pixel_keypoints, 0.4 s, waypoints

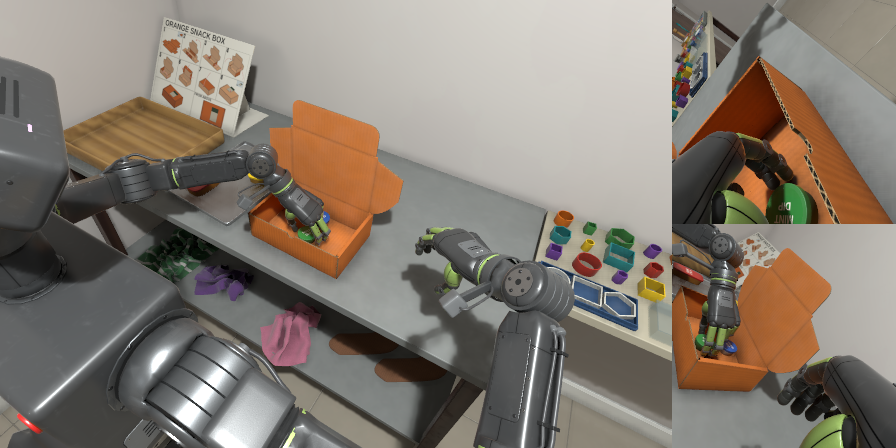R 172 80 680, -18 43 89, -29 -88 37, 60, tips 15 9 125, 21 84 125, 4 84 125, -13 85 121, -27 87 110. L -75 25 963, 4 59 81, -87 -38 32, 58, tips 15 -10 124, 24 -83 126, 6 -84 125, -10 -40 65, -21 -39 59. Base. Camera 1564, 6 -71 -70

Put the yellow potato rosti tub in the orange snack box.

R625527501603598499584533502t500500500i500500500m500500500r500500500l500500500 L465455477455492481484512478t500500500i500499500m500500500r500500501l500500500 B500500500
